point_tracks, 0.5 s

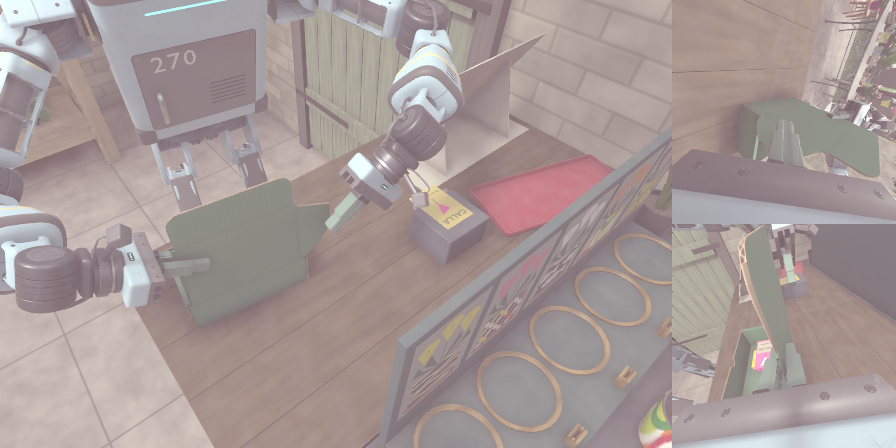R -221 60 720, 77 -6 63, 53 62 -59, 8. L -3 -1 779, -67 71 21, -56 -30 -77, 0. Base. Camera 736, 0 -69 -73
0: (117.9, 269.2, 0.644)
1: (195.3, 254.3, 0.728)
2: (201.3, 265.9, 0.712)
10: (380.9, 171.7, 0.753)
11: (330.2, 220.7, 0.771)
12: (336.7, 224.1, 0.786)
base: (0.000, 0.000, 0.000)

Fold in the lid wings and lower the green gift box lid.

0: (118.3, 269.3, 0.645)
1: (196.4, 256.2, 0.727)
2: (200.7, 264.4, 0.715)
10: (348.3, 147.9, 0.801)
11: (308.5, 201.9, 0.804)
12: (315.3, 205.6, 0.819)
